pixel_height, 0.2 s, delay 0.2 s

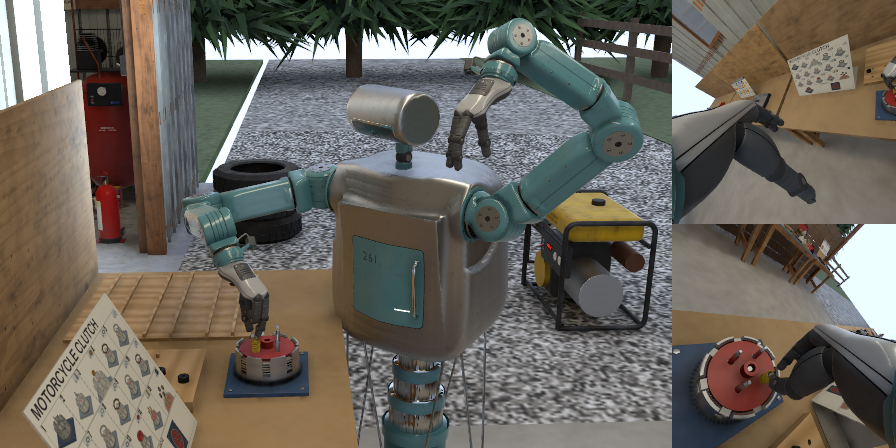R -168 658 1511, 0 100 -1, 64 -1 -77, 7, tips 15 32 124, 16 62 125, 7 45 63. L 238 280 1400, 0 100 0, 63 0 78, 96, tips 15 12 123, 21 -106 124, 4 -106 125. Base. Camera 776, 0 28 96, 100 0 0

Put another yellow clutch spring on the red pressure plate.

R219317134500521499501t500499500i500501500m500499508 L469155496 B500500500
